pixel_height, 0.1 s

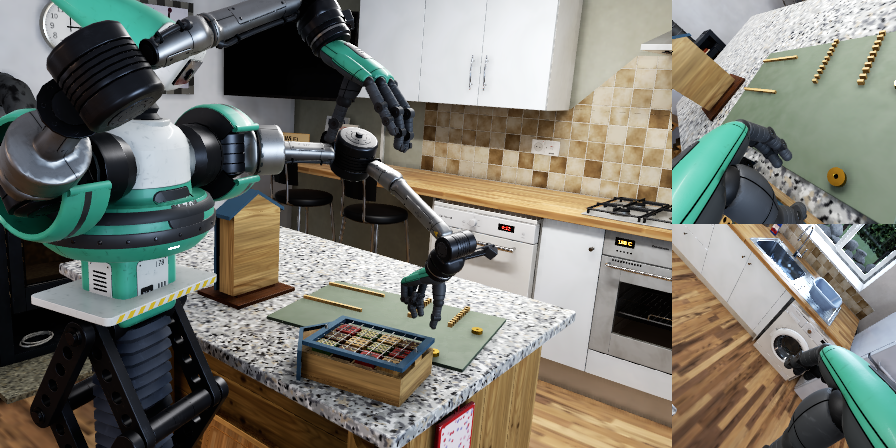R 48 82 899, 0 100 0, 89 0 -46, 96, tips 15 -12 123, 21 106 124, 4 106 125, -13 107 122, -28 104 102. L 217 497 1273, 0 100 4, 42 3 -91, 47, tips 15 -16 124, 24 -78 125, 7 -78 126, -10 -40 66, -21 -39 59. Base. Camera 608, 1 23 97, 100 -5 0

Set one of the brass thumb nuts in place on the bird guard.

R366137526 L433323088498481499500t500500500i500500500m500500500r500500500l500500499 B500500500
